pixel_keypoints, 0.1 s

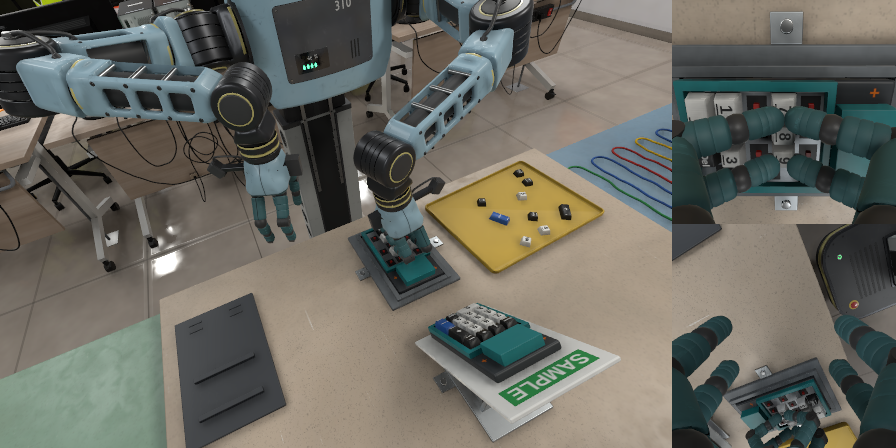R -92 -13 600, 13 68 72, 4 -73 68, 70, tips 19 -43 131, 19 43 131, -19 43 131, -19 -43 131. L 132 41 652, 29 61 74, 38 64 -67, 0, tips 19 8 109, 19 -8 108, -19 -10 109, -19 10 109. Base. Camera 543, -13 -69 -72

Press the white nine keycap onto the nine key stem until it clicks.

R428404500443516500451461500t500499499i500501500m500500500r500500500 L562461484576533478567514494t500509501i500491501m500494501r500507501 B500500500
